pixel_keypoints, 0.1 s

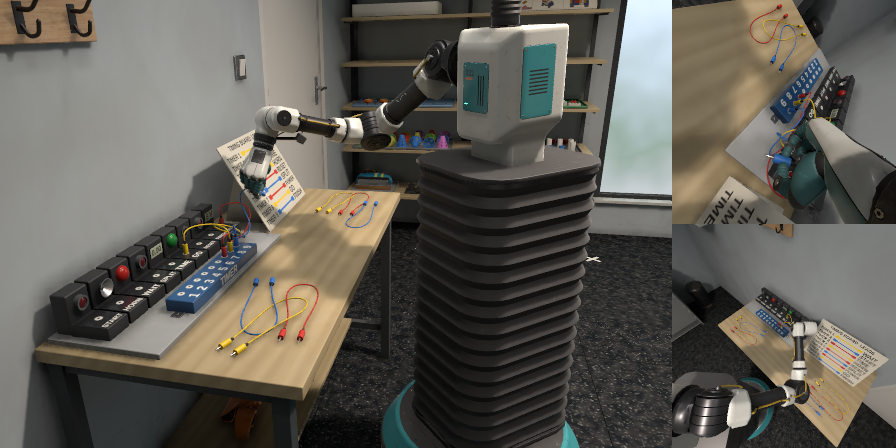R -227 -84 1567, -15 79 59, -21 56 -80, 1, tips 18 34 106, 19 56 108, 6 45 63, -10 43 56, -22 42 51. Base. Camera 1307, -3 -94 -34

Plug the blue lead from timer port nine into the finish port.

R419405494411453492410457497t502517490i503484490m500500501r500500500l501499500 B500500500
